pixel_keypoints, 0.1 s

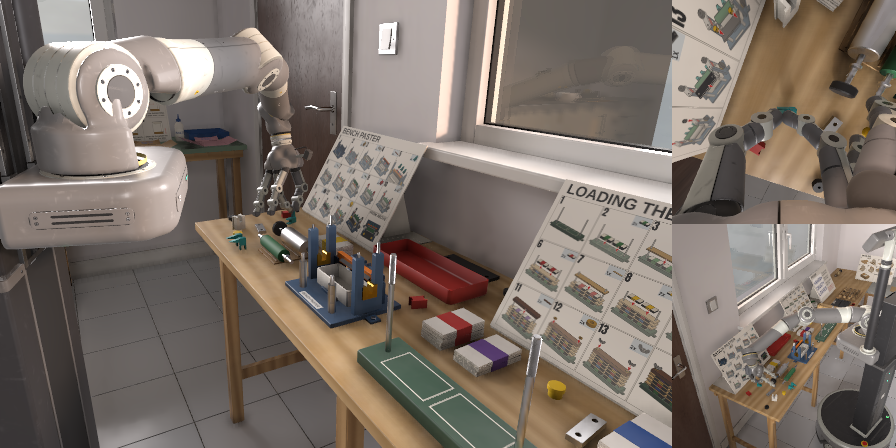R -129 -54 1399, 15 98 14, -62 20 -76, 0, tips 0 -14 175, 30 110 167, 0 7 177, -30 110 168. Base. Camera 463, 2 -95 -32

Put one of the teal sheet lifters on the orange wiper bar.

R449402496458463496453464496t500502499i500500500m500497499r500502499 B500500500
